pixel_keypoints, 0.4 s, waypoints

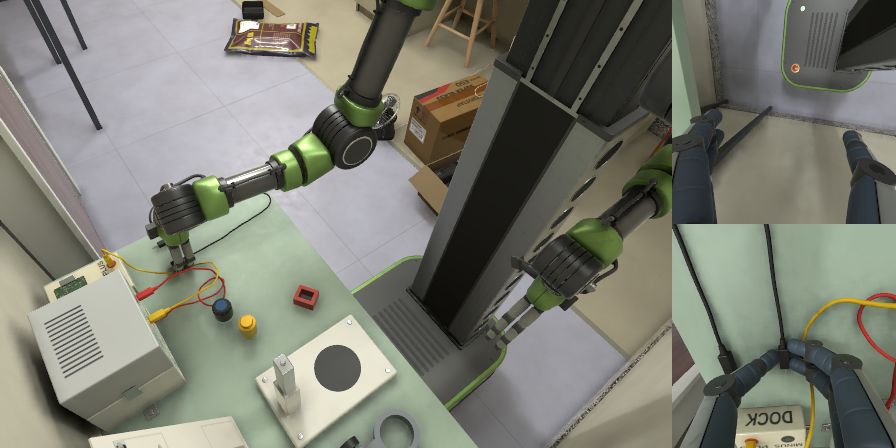R -346 75 987, -12 65 75, 61 64 -46, 9, tips 0 -13 146, 12 12 147, -12 12 147. L 357 189 875, -20 67 72, 78 -33 53, 126, tips 0 75 145, 12 -74 147, -12 -74 147. Base. Camera 873, 4 -59 -81

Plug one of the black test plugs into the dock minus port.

R335497503342546501346555505t500526487i500481492m500480491 L715591500 B500500500
